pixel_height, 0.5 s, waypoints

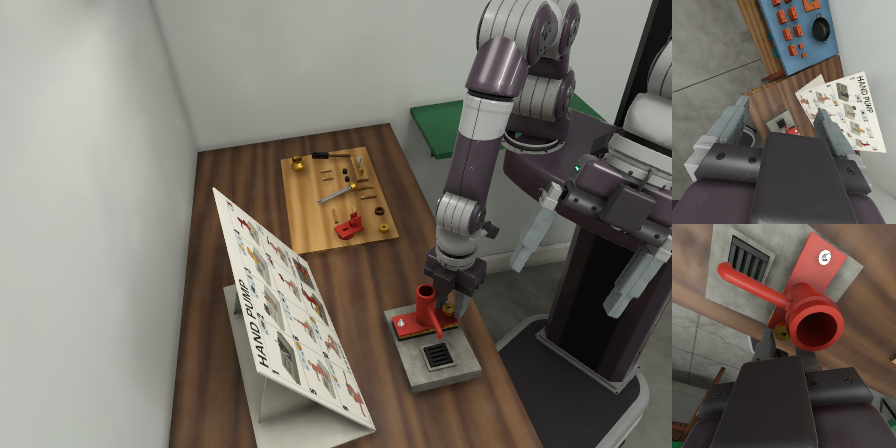R 154 748 612, 0 100 0, -76 0 65, 29. L 210 413 363, -43 86 -28, -86 -30 41, 94. Base. Camera 815, -5 66 75, 100 8 0

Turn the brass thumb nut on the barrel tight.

R449302067500454500471 L566278402500501499500 B500500500
